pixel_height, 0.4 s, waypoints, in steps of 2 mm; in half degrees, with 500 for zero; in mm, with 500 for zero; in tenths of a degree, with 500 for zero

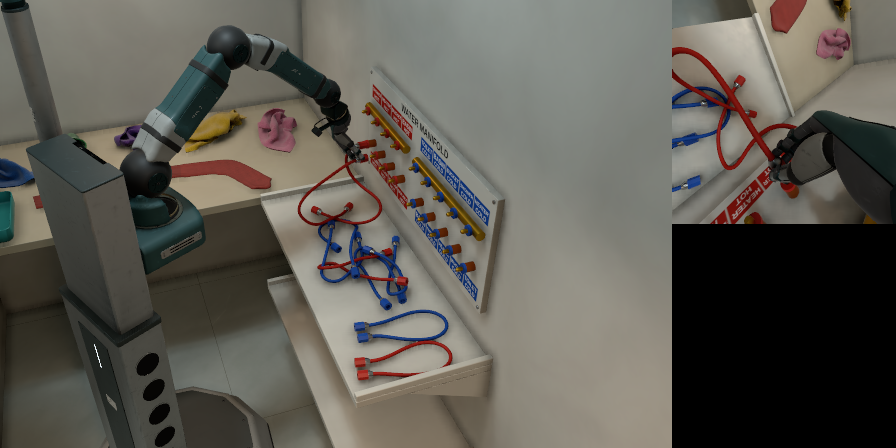R 59 1040 1741, 61 75 -25, -25 48 84, 14, tips 11 31 126, 23 58 127, 3 62 129. Base. Camera 2046, 0 59 81, 100 0 0

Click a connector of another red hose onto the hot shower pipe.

R362154504504510502486t502525492i498488496m501485494 B500500500
